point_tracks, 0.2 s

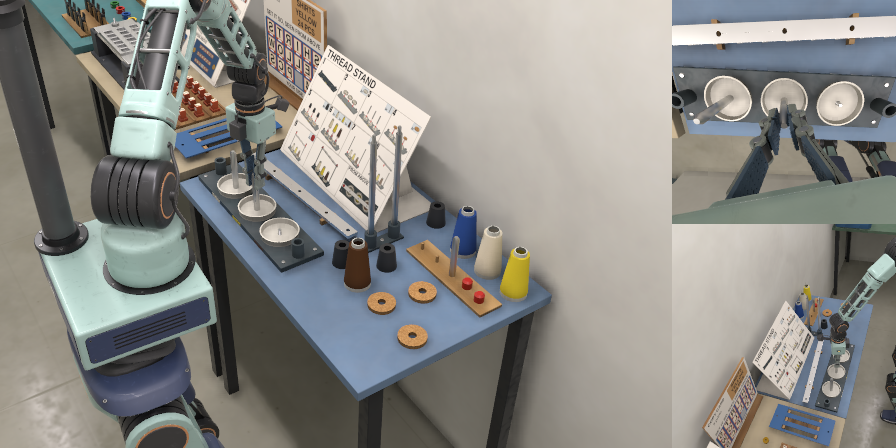R -185 -104 1832, 0 79 62, 77 40 -50, 13. Base. Camera 1151, 0 -79 -62
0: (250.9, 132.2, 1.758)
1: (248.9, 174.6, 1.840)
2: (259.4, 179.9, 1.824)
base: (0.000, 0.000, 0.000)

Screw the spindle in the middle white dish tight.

0: (250.4, 132.3, 1.758)
1: (252.2, 175.2, 1.838)
2: (255.1, 179.8, 1.824)
